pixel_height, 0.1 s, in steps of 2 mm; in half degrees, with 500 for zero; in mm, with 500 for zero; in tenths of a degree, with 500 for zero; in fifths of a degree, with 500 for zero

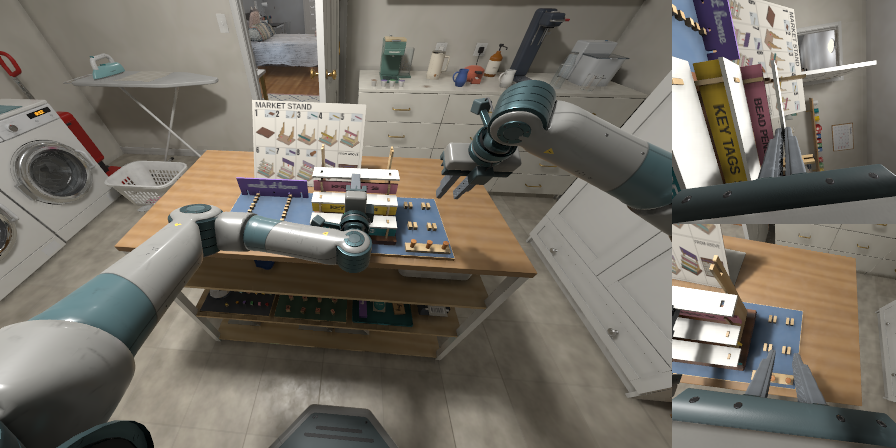R 287 366 476, 4 90 43, 100 0 -8, 32. L 56 382 557, 8 1 100, 0 -100 1, 5. Base. Head 4 45. Camera 1392, 0 71 71, 100 0 0

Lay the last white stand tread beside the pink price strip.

R448192513 L355179505501500500495 B500500500
